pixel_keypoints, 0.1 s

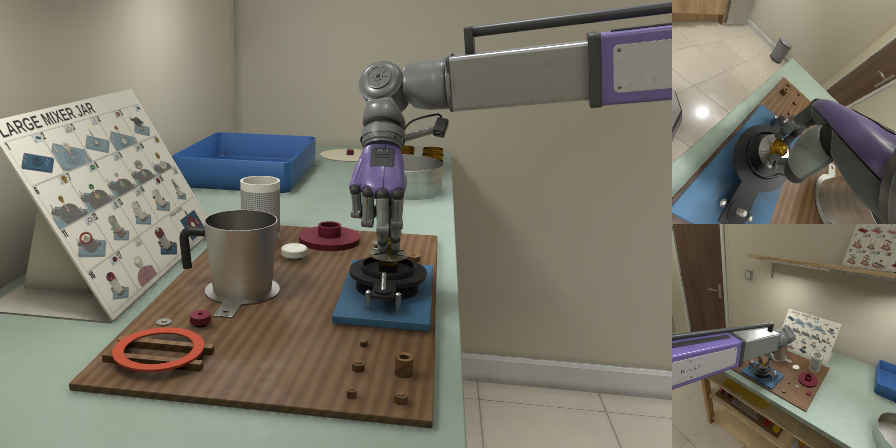R 76 22 972, 0 96 30, -11 29 -95, 22, tips 15 29 122, 24 65 123, 6 67 123, -8 31 78, -18 32 69. Base. Camera 406, 2 -95 -30

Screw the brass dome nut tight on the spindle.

R554399500552518492551526509t502509497i499493499m500498499r500499497l502499496 B500500500
